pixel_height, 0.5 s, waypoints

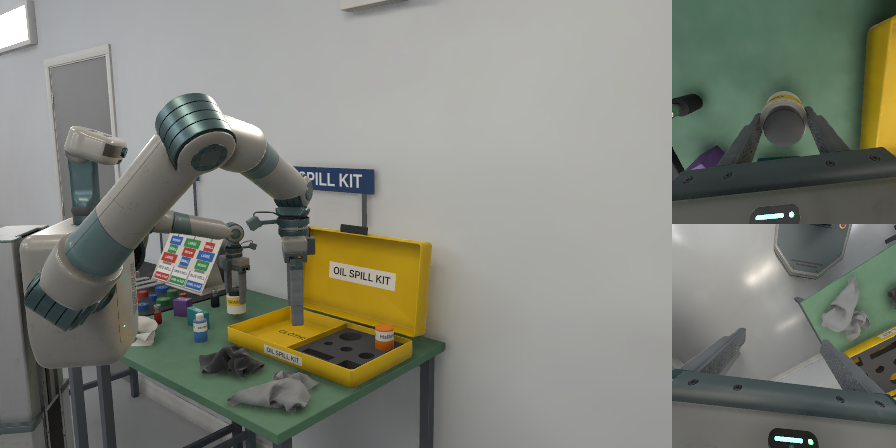R -94 375 1163, 0 100 0, -14 0 99, 128. L -392 618 2058, 0 100 0, 74 0 -67, 70. Base. Camera 697, 0 16 99, 100 1 0

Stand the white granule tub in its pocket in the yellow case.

R294308322500500500500 L242279160500500500495 B500500500
